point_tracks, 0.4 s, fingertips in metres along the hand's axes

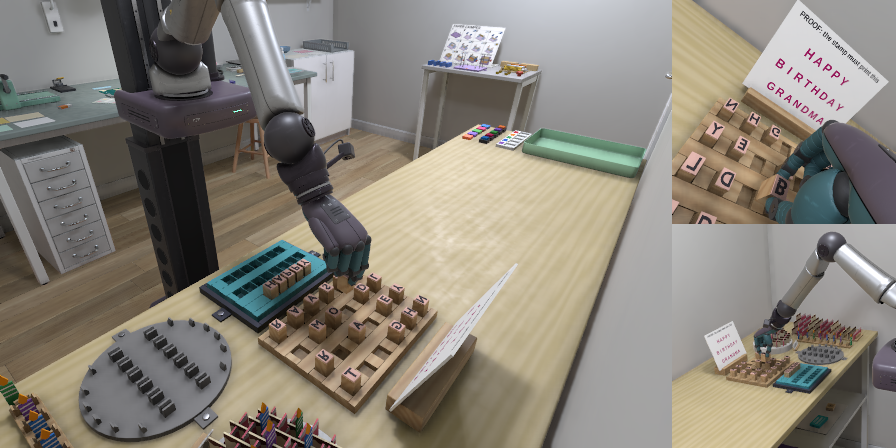R 16 83 660, -2 86 51, 71 37 -60, 6, tips 15 31 124, 16 61 125, 7 44 66, -10 41 58, -21 40 52. Camera 503, 2 -86 -51
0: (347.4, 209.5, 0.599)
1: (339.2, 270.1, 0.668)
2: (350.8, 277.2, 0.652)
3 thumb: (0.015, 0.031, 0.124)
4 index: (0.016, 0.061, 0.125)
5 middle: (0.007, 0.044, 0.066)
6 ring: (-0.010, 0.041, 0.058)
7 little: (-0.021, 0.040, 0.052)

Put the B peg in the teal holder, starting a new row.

0: (325.8, 207.8, 0.603)
1: (323.3, 267.4, 0.673)
2: (326.1, 274.7, 0.657)
3 thumb: (0.020, 0.069, 0.105)
4 index: (0.023, 0.022, 0.103)
5 middle: (0.007, 0.045, 0.062)
6 ring: (-0.011, 0.042, 0.057)
7 little: (-0.022, 0.042, 0.050)
